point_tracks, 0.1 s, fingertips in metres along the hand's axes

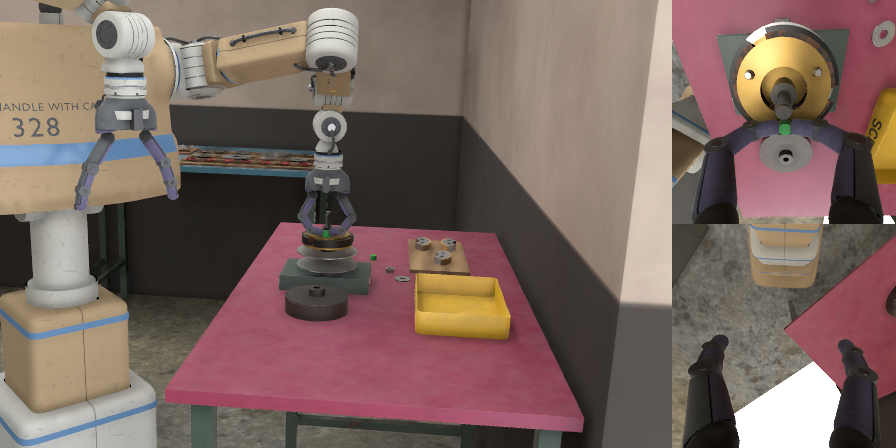R -313 -43 1134, -3 97 23, 76 -13 64, 126, tips 0 -74 146, 0 74 147. L -22 27 1587, -4 97 23, 100 6 -8, 9, tips 0 14 129, 0 -12 130. Base. Camera 513, 3 -97 -23
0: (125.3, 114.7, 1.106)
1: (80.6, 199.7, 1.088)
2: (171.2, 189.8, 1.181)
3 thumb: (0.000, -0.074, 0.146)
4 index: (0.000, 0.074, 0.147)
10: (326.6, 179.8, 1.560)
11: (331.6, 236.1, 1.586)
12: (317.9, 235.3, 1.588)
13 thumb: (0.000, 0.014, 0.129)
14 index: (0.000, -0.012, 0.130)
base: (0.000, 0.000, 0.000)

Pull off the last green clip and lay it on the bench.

0: (125.2, 114.7, 1.106)
1: (80.5, 199.7, 1.088)
2: (171.1, 189.8, 1.181)
10: (326.8, 174.9, 1.557)
11: (329.6, 231.2, 1.584)
12: (320.2, 230.7, 1.586)
13 thumb: (0.000, -0.004, 0.117)
14 index: (0.000, 0.017, 0.108)
